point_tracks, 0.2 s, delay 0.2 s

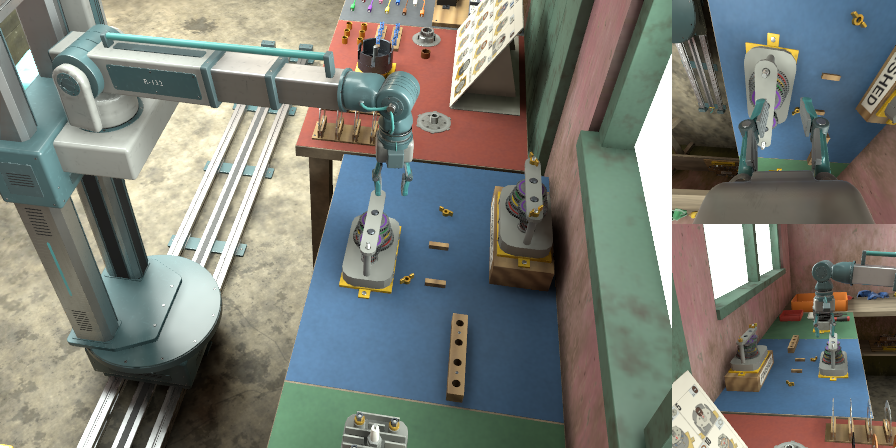R 116 -77 1428, 1 70 71, 100 0 -1, 42. Camera 1134, 0 -70 -72
0: (393.6, 140.9, 1.343)
1: (375.6, 186.3, 1.428)
2: (405.2, 186.3, 1.428)

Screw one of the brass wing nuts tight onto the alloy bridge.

0: (433.7, 138.8, 1.406)
1: (419.0, 186.1, 1.482)
2: (437.7, 178.3, 1.500)
